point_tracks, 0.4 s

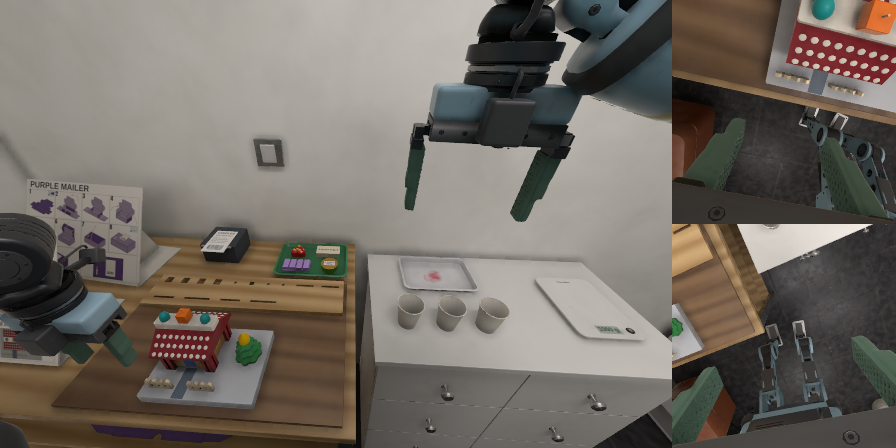R 149 -24 292, 0 84 54, 98 12 -18, 110. L -361 205 390, 1 84 55, 100 3 -5, 64. Base. Camera 579, 0 -84 -54
0: (499.9, 85.1, 0.227)
1: (405.8, 196.7, 0.303)
2: (524.8, 208.0, 0.280)
10: (56.2, 303.5, 0.324)
11: (129.7, 355.6, 0.388)
12: (78.6, 352.6, 0.392)
base: (0.000, 0.000, 0.000)

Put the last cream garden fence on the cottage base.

done
